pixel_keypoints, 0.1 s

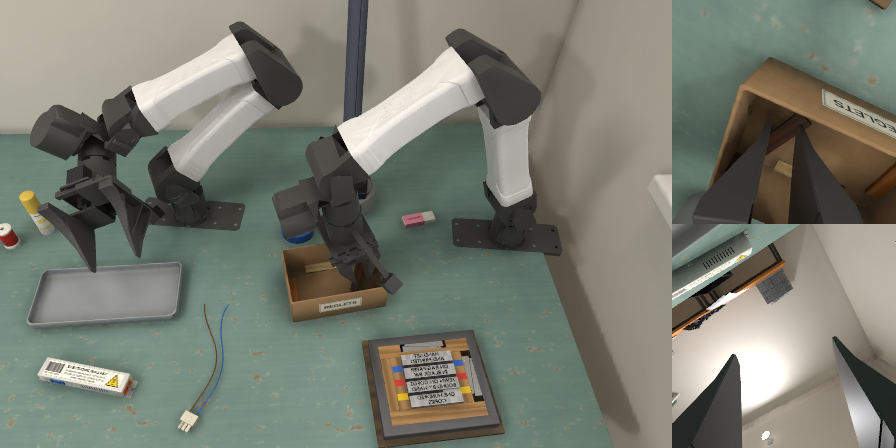R -336 51 832, 20 85 -48, 94 -31 -17, 75. L 43 94 917, 12 56 82, -91 39 -13, 21. Camera 795, 1 -65 -76

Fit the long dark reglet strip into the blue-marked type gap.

L518521498512591495535569502
